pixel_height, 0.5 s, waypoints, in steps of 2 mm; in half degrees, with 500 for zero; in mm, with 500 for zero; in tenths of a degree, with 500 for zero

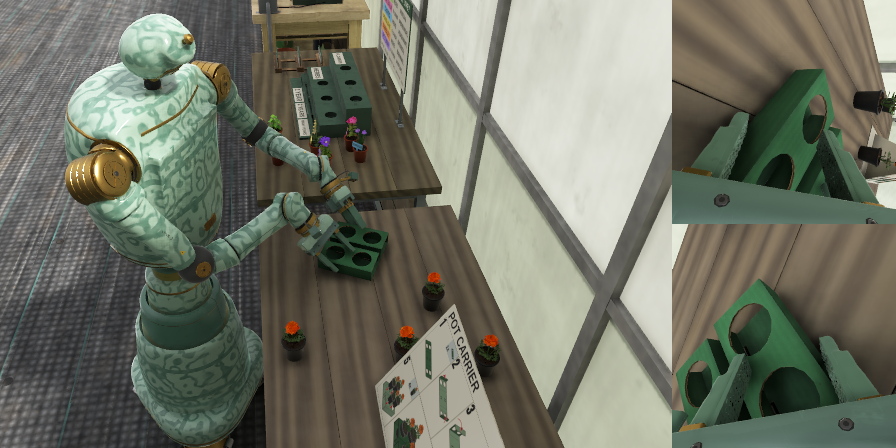R 22 1075 1169, 69 70 -18, -61 42 -67, 63. L 74 1074 1305, 58 63 -52, 21 -73 -65, 63. Base. Camera 1919, 0 63 77, 100 -1 0

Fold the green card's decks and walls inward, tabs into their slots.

R341258420500500500499 L358225422500500500499 B500500500
